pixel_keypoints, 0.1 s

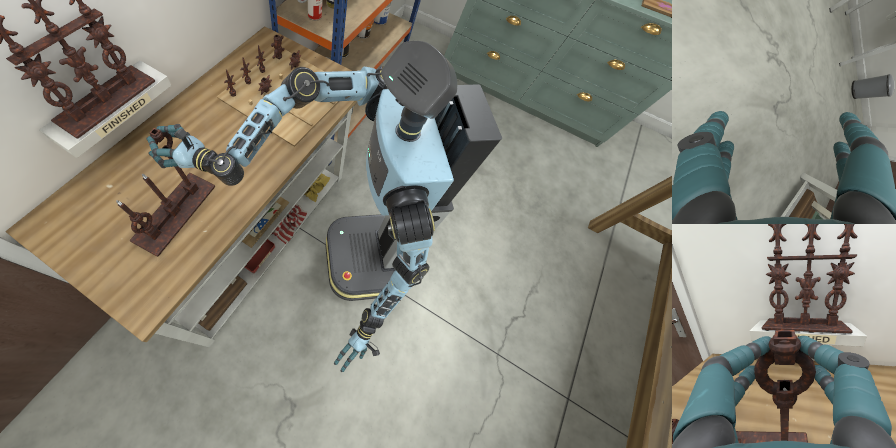R -477 -228 861, -90 -40 19, 44 -80 40, 22, tips 19 -18 130, 19 20 131, -19 39 131, -19 -38 131. L 55 551 1298, -39 86 34, -60 4 -80, 112, tips 19 66 131, 19 -66 131, -19 -66 131, -19 66 131. Base. Camera 1827, 7 -43 -90

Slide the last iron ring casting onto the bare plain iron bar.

R361400509322382513329372506t500524490i500462478m500456485r500542485 Lr500500500 B500500500
